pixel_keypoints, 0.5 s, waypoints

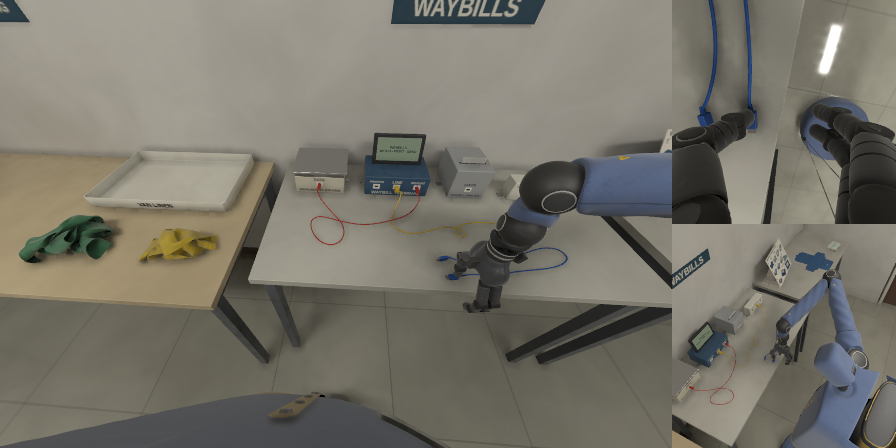R 367 180 663, 1 66 75, 6 75 -66, 75, tips 0 -51 177, 15 47 178, -15 47 178. Base. Camera 638, 0 -68 -73

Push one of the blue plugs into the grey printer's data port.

R648558483624571483633613494t500504500i500500500m500500500 B500500500
